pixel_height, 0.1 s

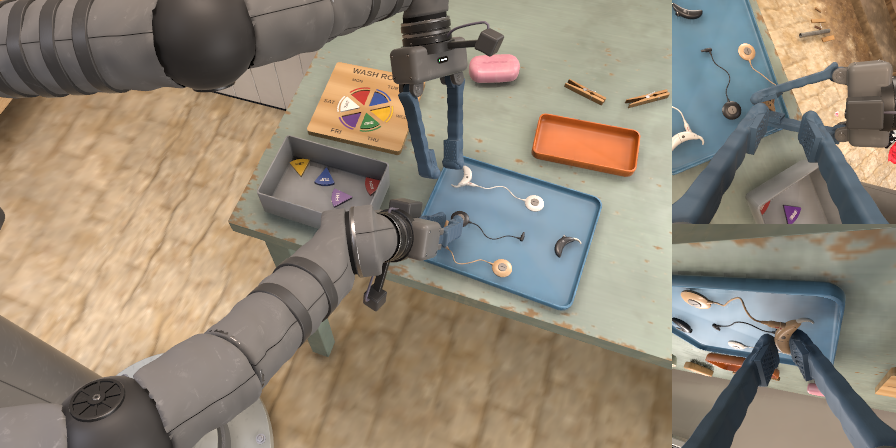R 88 816 440, 52 72 46, -83 32 45, 11. L 77 711 481, 9 75 -66, -76 -37 -53, 30. Camera 858, -8 87 48, 100 10 0

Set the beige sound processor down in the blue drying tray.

R445225038508516514489 L440162147500500500500
